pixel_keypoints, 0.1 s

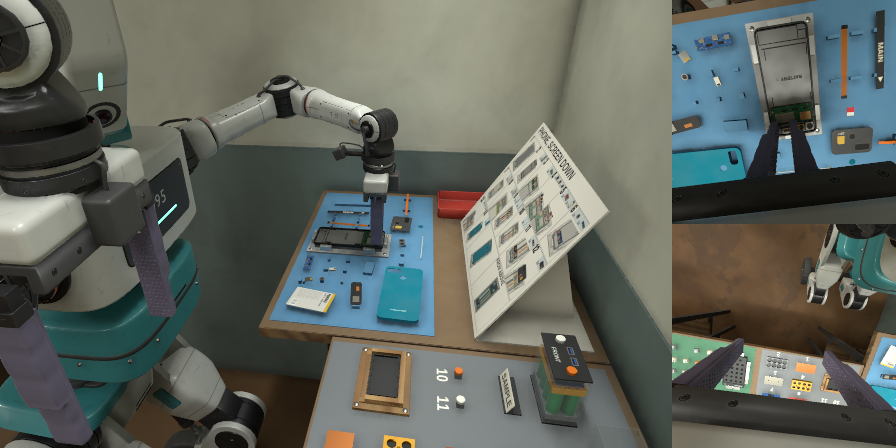R -183 113 388, 3 87 49, 14 -49 86, 128. L 93 28 1032, 3 87 49, 18 -49 85, 18. Base. Camera 568, -3 -87 -49

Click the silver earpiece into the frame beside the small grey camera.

R244516500 L540446500540513493539520508 B500500500
